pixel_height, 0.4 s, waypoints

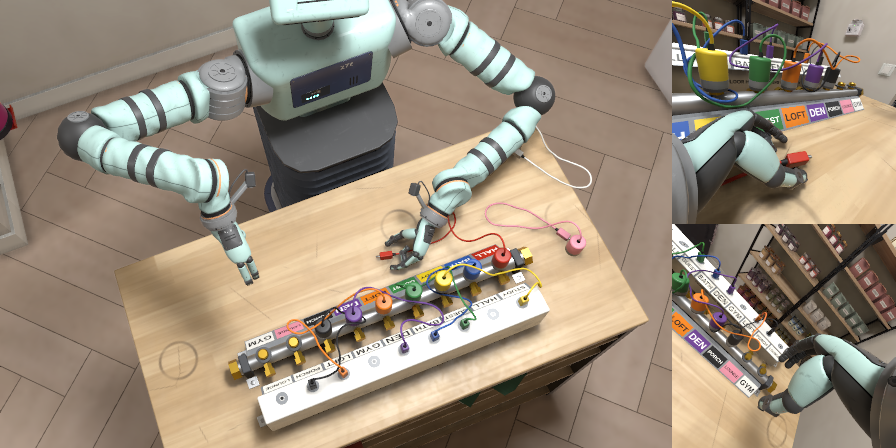R -227 1296 477, 0 100 0, 37 0 -93, 53, tips 13 6 104, 20 72 105, 6 72 105. L 60 1554 583, -81 57 -13, -17 0 99, 29, tips 12 -11 105, 13 -68 106, 5 -37 62. Base. Camera 1572, -4 92 39, 100 4 0

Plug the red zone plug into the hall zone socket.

R245261276500500500501t500500500i500500500 L399250035t500500500i500500500m500500500 B500500500
